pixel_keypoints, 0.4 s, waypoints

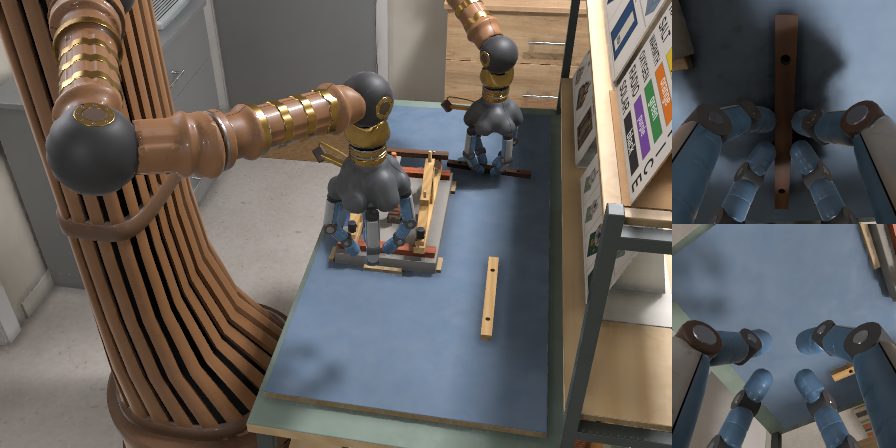R 60 37 1312, 5 79 61, 100 -7 0, 37, tips 0 -28 179, 28 0 179, 0 29 179, -29 0 179. L 366 -143 1826, 5 79 61, -45 -53 72, 27, tips 0 23 179, 24 0 180, 1 -24 179, -21 1 179. Base. Camera 1052, -5 -79 -61

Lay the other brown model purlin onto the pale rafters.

R533445500519532500549529500t500500500i500501500m500500500r500500500 L655345502648407497655415506t500493498i489500494m498510496r509499495 B500500500
